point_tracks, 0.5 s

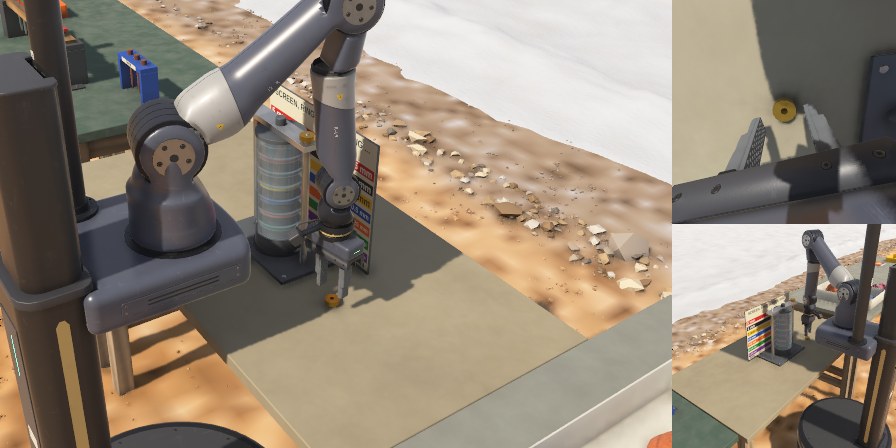R -7 118 1555, -5 84 54, -72 -40 57, 46. Base. Camera 975, 5 -85 -53
0: (334.2, 232.3, 1.491)
1: (343.8, 291.6, 1.537)
2: (319.3, 276.4, 1.574)
base: (0.000, 0.000, 0.000)

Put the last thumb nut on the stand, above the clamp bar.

0: (334.5, 240.6, 1.502)
1: (344.0, 299.3, 1.548)
2: (319.8, 284.0, 1.585)
